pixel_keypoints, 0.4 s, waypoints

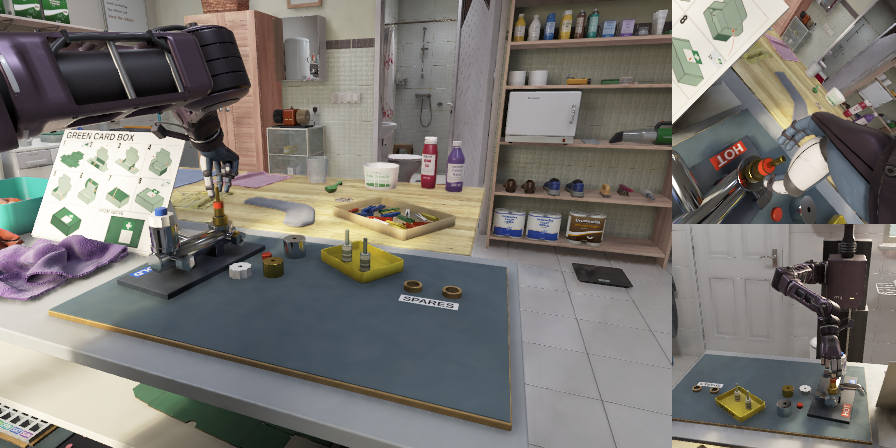R -255 -74 896, 0 95 30, 17 -29 94, 41, tips 13 12 104, 21 66 105, 5 67 105, -8 35 50, -18 34 45. Base. Camera 1155, -1 -95 -30

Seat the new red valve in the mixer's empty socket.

R377344501375433497389425504t500499500i499501500m500501500r500498504l500500504 B500500500
